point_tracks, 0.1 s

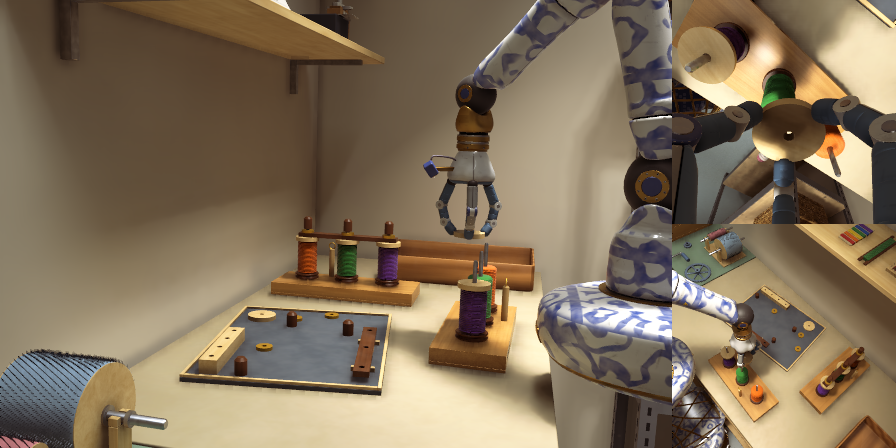R 248 11 1283, -3 99 15, 10 -15 98, 48, tips 0 -26 146, 27 16 146, -34 19 146. Base. Camera 1189, 2 -99 -14
0: (470.5, 165.2, 1.265)
1: (468.3, 231.7, 1.250)
2: (465.0, 226.1, 1.317)
3: (0.000, -0.026, 0.146)
4: (0.027, 0.016, 0.146)
5: (-0.034, 0.019, 0.146)
base: (0.000, 0.000, 0.000)

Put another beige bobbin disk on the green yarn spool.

0: (482.7, 169.3, 1.270)
1: (480.9, 235.0, 1.261)
2: (477.8, 230.6, 1.314)
3: (0.000, -0.020, 0.144)
4: (0.013, 0.012, 0.142)
5: (-0.019, 0.014, 0.142)
